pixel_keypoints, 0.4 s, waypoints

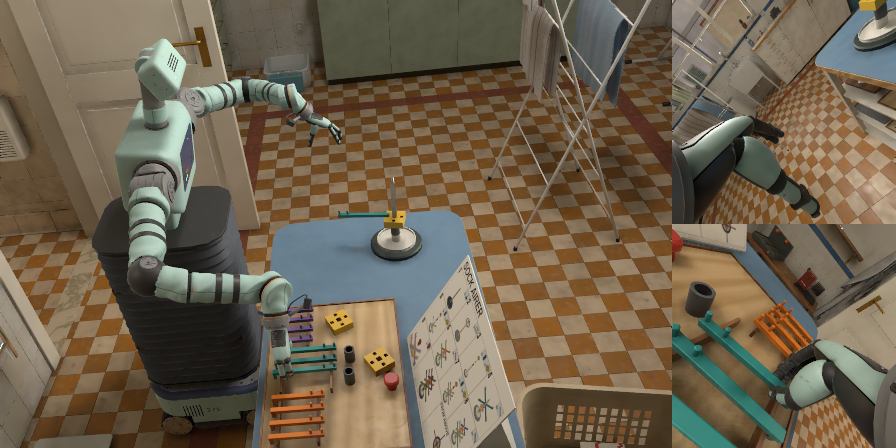R -116 353 1546, 11 78 62, 1 62 -79, 7, tips 13 29 104, 20 49 106, 6 49 105. L -39 -274 2165, 10 78 61, -99 10 4, 81, tips 13 10 103, 18 -89 104, 3 -90 105. Base. Camera 1256, -10 -78 -61

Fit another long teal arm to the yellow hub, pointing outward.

R442656491451703489450712493t502516494i498491497m499493497 L483330500473380500502375500 B500500500
